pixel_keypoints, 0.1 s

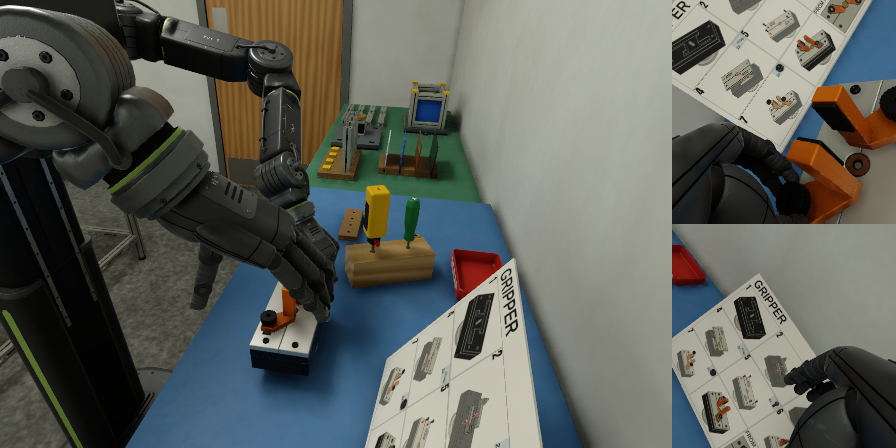R -64 61 327, -3 86 51, 99 -3 10, 81, tips 13 -10 103, 18 89 104, 3 90 105, -11 90 102, -24 88 86. L -41 107 711, -3 86 52, -73 -37 57, 20, tips 11 -25 104, 21 -58 105, 5 -57 105, -8 -34 49, -18 -33 45. Base. Camera 570, 3 -86 -51

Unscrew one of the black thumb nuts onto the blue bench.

R410407497t500500500i500500500m500500500r500500500l500500500 L477502497470584484483587510t504488497i499506498m500506498r500499499l500499499 B500500500
